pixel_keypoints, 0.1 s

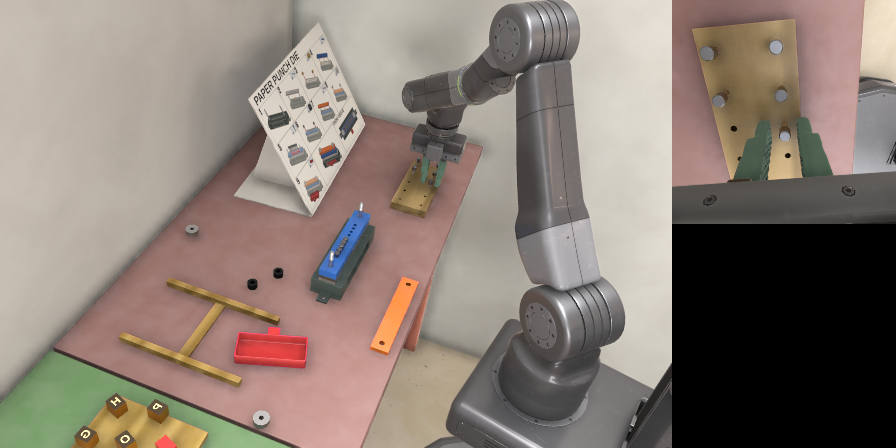R 216 -103 1478, -7 76 65, 93 29 -24, 22. Base. Camera 908, 7 -76 -65

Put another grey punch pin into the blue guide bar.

R603364500590429498597433502 B500500500
